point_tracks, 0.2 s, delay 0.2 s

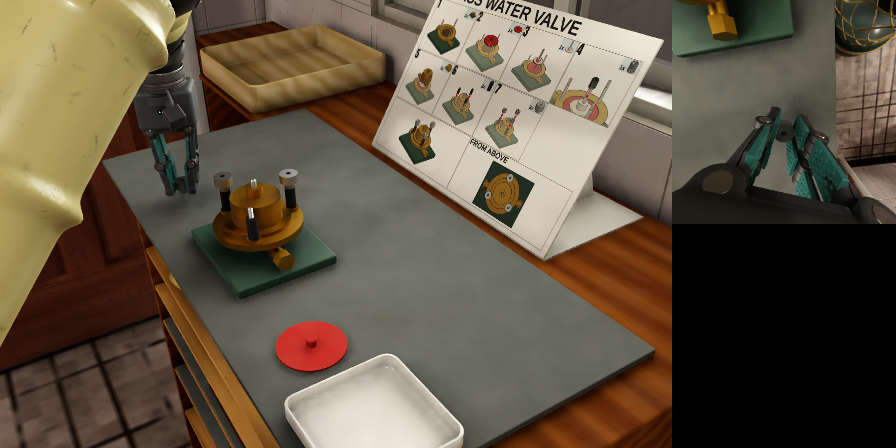R -234 -71 1017, 5 84 54, -100 8 -4, 19. Camera 1405, -5 -84 -53
0: (165.8, 101.4, 0.952)
1: (193.5, 174.9, 1.017)
2: (167.3, 176.9, 1.016)

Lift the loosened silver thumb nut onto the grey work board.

0: (166.7, 106.2, 0.956)
1: (191.5, 179.2, 1.021)
2: (171.0, 180.9, 1.020)
